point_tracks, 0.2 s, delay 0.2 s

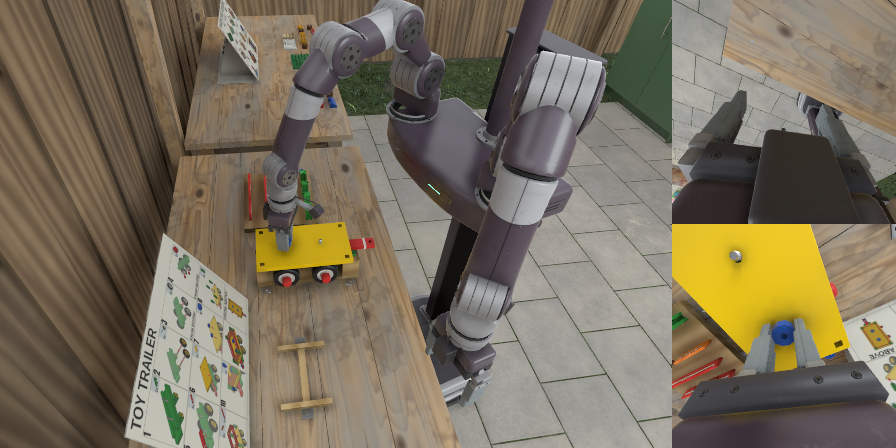R -129 43 1113, -4 73 69, -17 67 -72, 28. L 200 259 768, -3 73 69, -41 -63 65, 94. Base. Camera 1693, 3 -72 -69
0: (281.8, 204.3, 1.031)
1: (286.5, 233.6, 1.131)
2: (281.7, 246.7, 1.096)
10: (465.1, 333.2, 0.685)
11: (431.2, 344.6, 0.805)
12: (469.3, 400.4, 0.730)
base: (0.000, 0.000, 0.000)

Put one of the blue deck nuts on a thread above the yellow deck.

0: (282.1, 204.8, 1.033)
1: (291.0, 238.3, 1.122)
2: (277.2, 242.7, 1.108)
10: (465.0, 333.2, 0.685)
11: (431.0, 344.6, 0.805)
12: (469.2, 400.5, 0.730)
